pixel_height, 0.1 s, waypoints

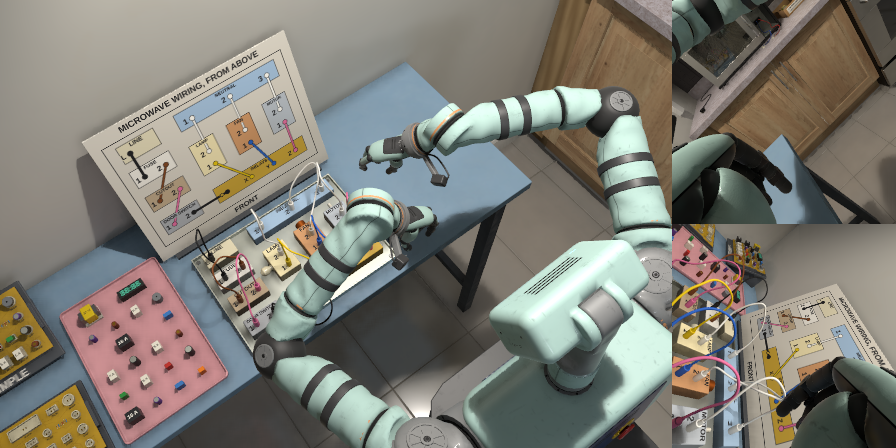R 16 1064 696, -17 97 18, -98 -19 7, 23, tips 13 15 105, 13 64 106, 5 37 62. L 88 1067 538, 2 100 -3, -80 0 -60, 22, tips 13 -16 104, 13 -63 105, 5 -37 62. Base. Camera 1289, -6 88 47, 100 6 0

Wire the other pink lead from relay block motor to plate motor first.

R379165235518484493501t500500500i500499500m500500500 L425240231486501491499t500500500i500500500m500500500 B500501500
